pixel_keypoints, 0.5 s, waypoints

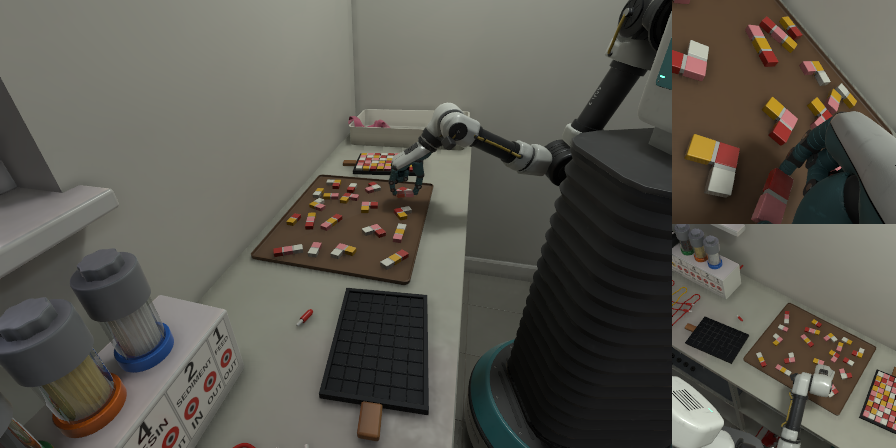R 196 -95 1017, 6 84 54, -100 3 6, 26, tips 15 18 125, 15 74 125, 6 44 66, -9 40 58, -21 40 53. Base. Camera 526, -7 -84 -53

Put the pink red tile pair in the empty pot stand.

R560390478563449484553451474t501512498i501488498m500501497r499502498l500502497
